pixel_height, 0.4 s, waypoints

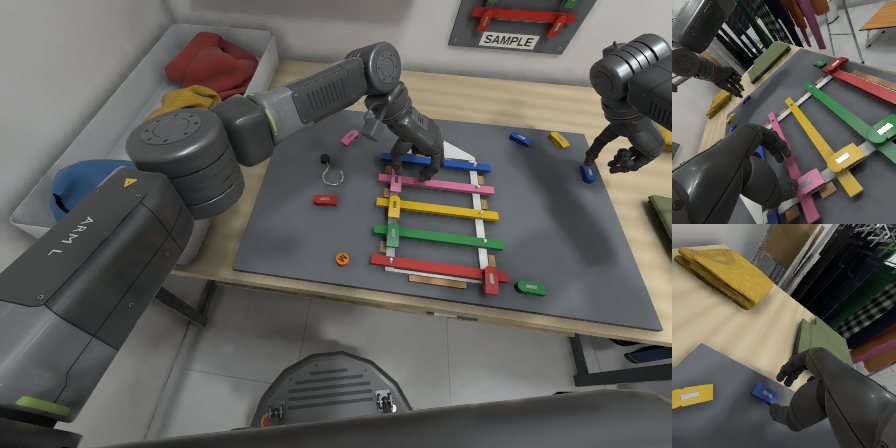R 555 460 429, 1 100 0, 97 -1 -26, 31, tips 15 24 125, 24 70 126, 6 70 126, -10 40 66, -21 39 59. L 156 466 407, 1 100 0, -98 1 19, 31, tips 15 -24 124, 24 -70 125, 7 -70 125, -10 -40 66, -22 -39 60. Base. Head -5 54. Camera 522, 0 86 52, 100 -1 0

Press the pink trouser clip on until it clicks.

R602162061500499500499t500501500m500500500r500500500l500500499 L409177040500499499501t500501500i500500500m500500500r500499499l500500500 B500499500 E500500
